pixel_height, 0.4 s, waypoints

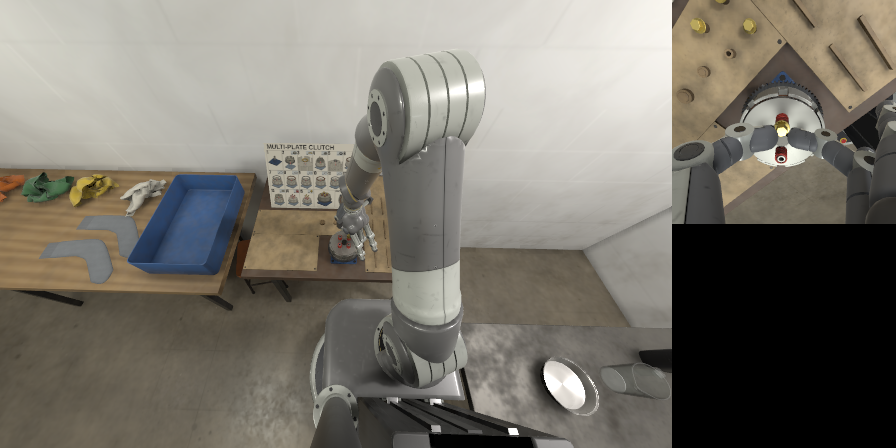R 55 759 444, 0 100 1, 66 0 -75, 9, tips 0 -18 159, 30 105 172, 0 14 160, -30 100 174. Camera 875, 0 84 55, 100 0 0

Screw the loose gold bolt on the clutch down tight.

R349233117500401500505t500499499i500517488m500503500r500522486
